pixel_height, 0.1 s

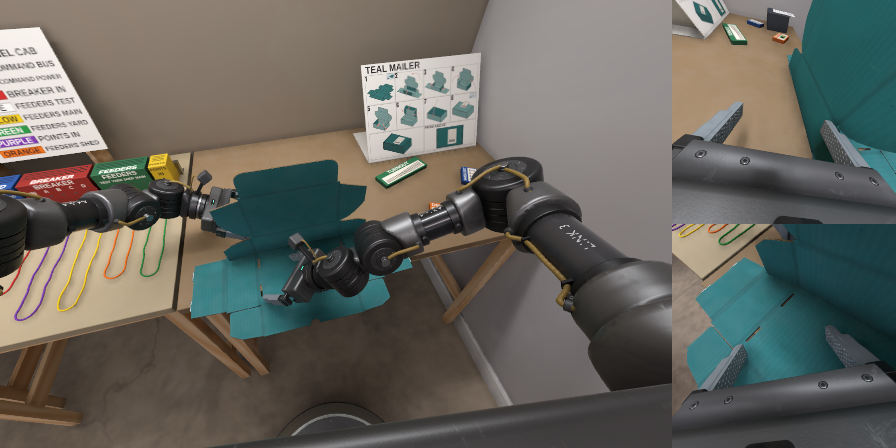R -128 593 326, -69 66 31, 40 -1 92, 110. L -206 543 470, 92 38 5, 5 1 -100, 109. Base. Camera 611, 0 77 64, 100 0 0

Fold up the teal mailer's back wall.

R283279006496500498500 L257217072498500499501 B500500500
